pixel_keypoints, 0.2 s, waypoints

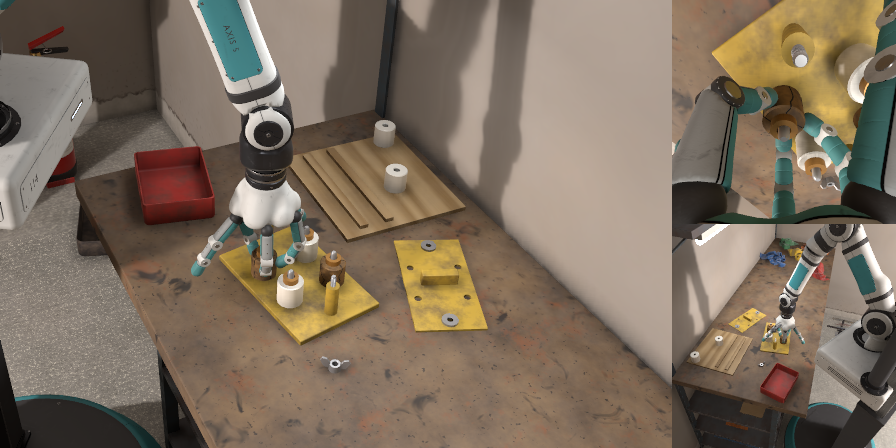R -112 50 1368, -7 78 63, 68 50 -54, 33, tips 0 -23 146, 105 -34 136, 14 20 146, -15 21 146, -103 -33 138. Base. Camera 948, 7 -78 -62

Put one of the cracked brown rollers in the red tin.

R429455500420537497436556503t500520489i495502504m490484491r511485491l506502504 B500500500
